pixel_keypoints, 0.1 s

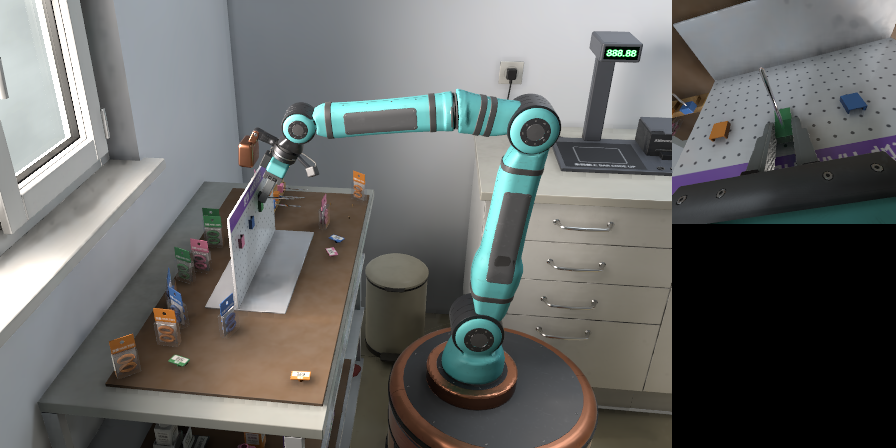R -185 -75 1710, -44 76 48, -14 47 -87, 21. Camera 1768, -1 -88 -48

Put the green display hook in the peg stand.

R447400500431448505425463495
